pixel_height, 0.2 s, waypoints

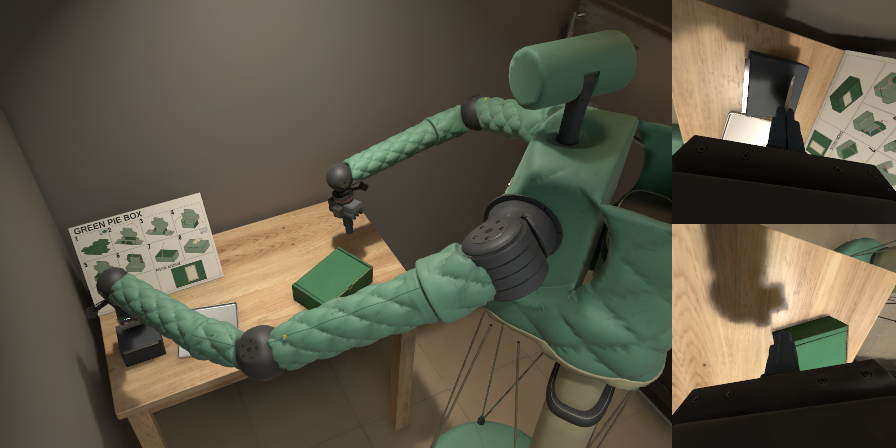R 4 1332 1481, 13 98 -11, 74 -17 -65, 0. L -632 1299 1095, -13 95 28, -38 -31 87, 0. Base. Camera 1466, -2 66 75, 100 3 0

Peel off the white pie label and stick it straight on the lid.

R349229134 L129306193500500500500 B500500500
